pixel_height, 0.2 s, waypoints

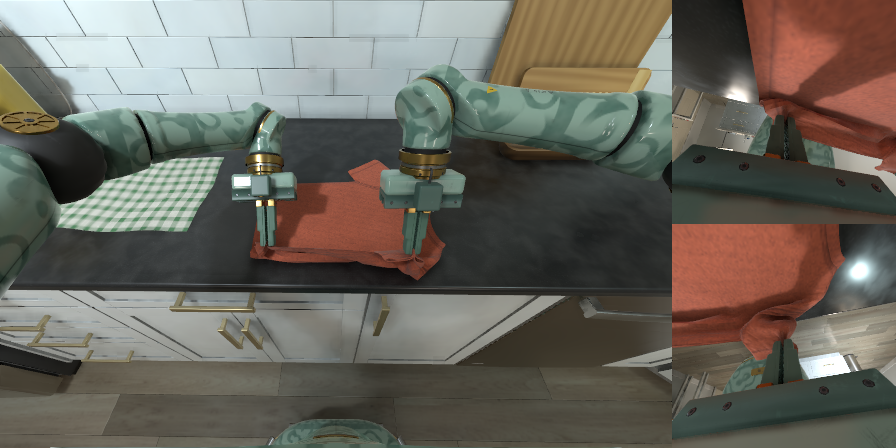R 125 342 241, 0 90 -44, 100 1 2, 3. L -127 383 283, 4 64 -77, 100 0 5, 3. Base. Head 0 50. Camera 590, 0 77 64, 100 0 0

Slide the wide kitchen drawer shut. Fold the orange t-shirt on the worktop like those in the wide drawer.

R409239246496496499497 L267239206500500500497 B500500500
